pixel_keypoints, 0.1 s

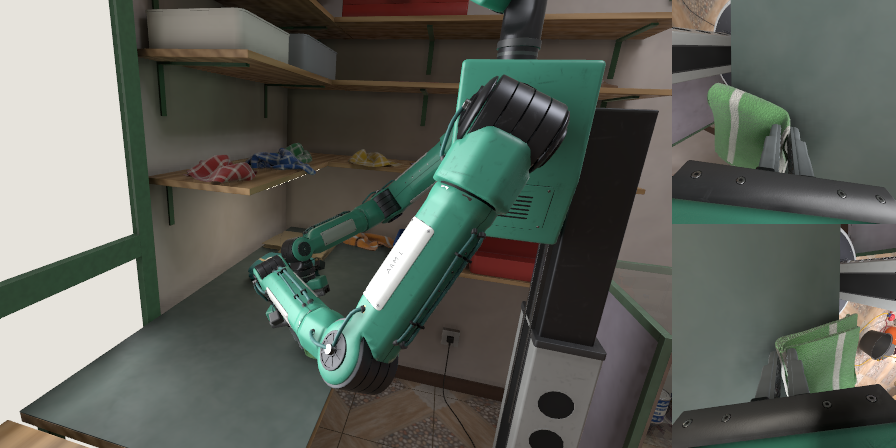R -54 274 1042, 26 96 2, 91 -24 -34, 9. L -77 302 947, 35 88 31, -91 25 33, 10. Base. Camera 1387, 5 -96 -28

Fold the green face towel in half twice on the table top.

R468583502470646505486642497 L450618502459677506477673498 B500500500
